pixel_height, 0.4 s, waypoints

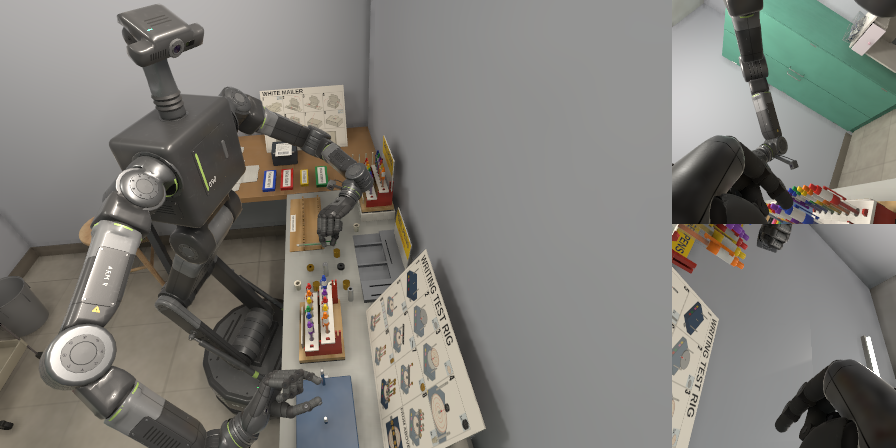R -71 694 286, 99 -16 -4, -3 -42 91, 9, tips 15 30 124, 16 64 125, 6 44 74, -10 41 66, -21 39 60. L -52 727 725, -9 80 -60, 66 50 56, 8, tips 15 -30 124, 16 -64 126, 7 -44 74, -10 -41 66, -22 -39 59. Base. Camera 928, -3 67 74, 100 4 0

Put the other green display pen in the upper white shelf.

R314390234500500500501t500500500i499500500m500500500r500500500l500500500 L330224175513468537499t500500500i500501500m500500500r500500500l500500500 B500500500
